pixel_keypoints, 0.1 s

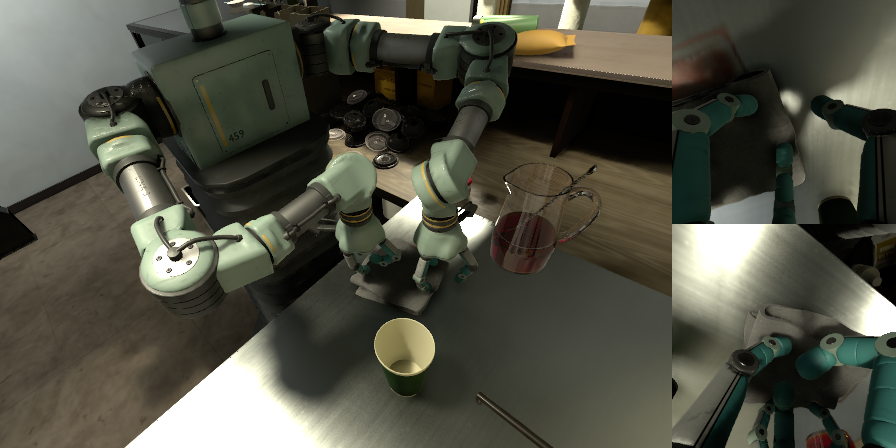R 63 91 719, 17 70 69, 68 -59 44, 10, tips 0 0 147, 17 10 109, -17 10 108. L 212 103 701, 20 72 67, 91 12 -40, 57, tips 0 36 146, 32 -18 147, -32 -18 147. Camera 1519, -15 -72 -68

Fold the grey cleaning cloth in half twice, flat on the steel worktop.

R521512508523578506533562509t500500500i500500500m500500500 L602513503622579501581568504t500499500i500500500m500499499
